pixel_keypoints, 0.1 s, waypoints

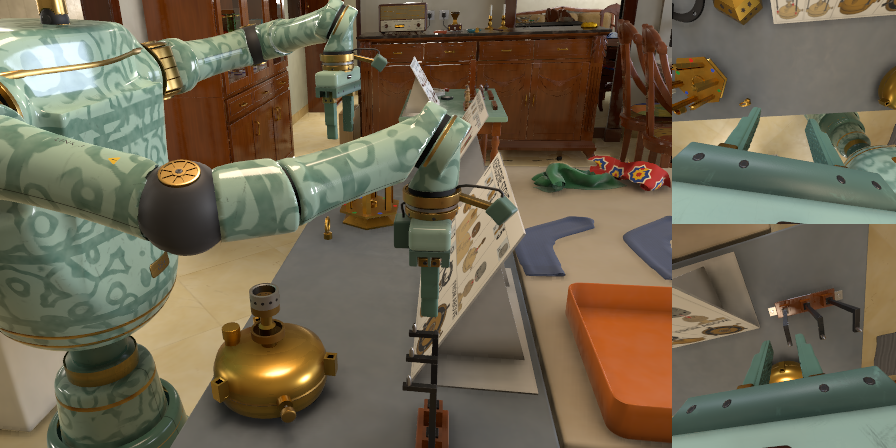R 122 97 725, 5 93 37, -19 38 -91, 32. L 10 -196 1153, 4 92 38, -46 36 -81, 62. Base. Camera 571, -4 -92 -38

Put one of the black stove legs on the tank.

R594490501593602501592632500 L501269499494364499512351499 B500500500
